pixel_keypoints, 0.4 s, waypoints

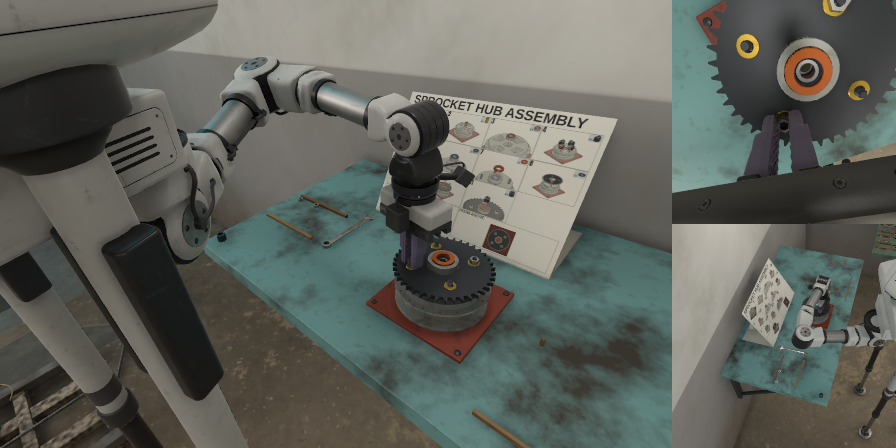R 129 57 616, 9 83 56, 54 43 -72, 12. Base. Camera 500, -9 -83 -55

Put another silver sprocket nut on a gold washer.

R577456502576543495574554507 B500500500
